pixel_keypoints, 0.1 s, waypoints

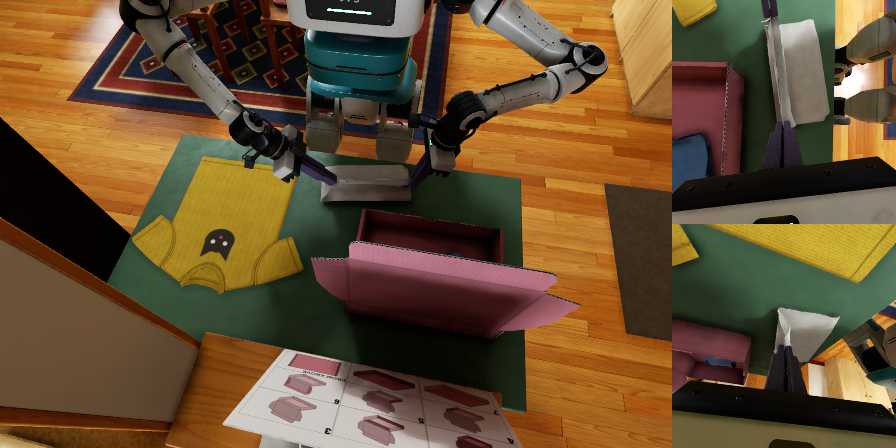R -14 -117 1009, 71 36 61, 3 -88 48, 2. L 201 -109 1002, -23 46 86, 2 -88 48, 2. Base. Camera 903, -5 -49 -87

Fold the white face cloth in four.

R458410482493446485493438481 L599402482578441482578448486 B500500500
